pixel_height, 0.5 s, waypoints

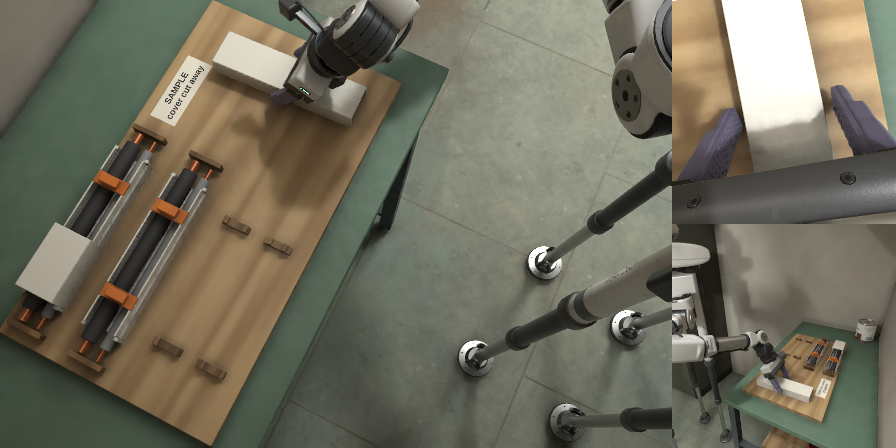R -71 916 524, -48 85 23, 42 0 91, 76. Base. Camera 961, 0 96 29, 100 0 0

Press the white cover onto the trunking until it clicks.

R289075046500500501478 B499500500
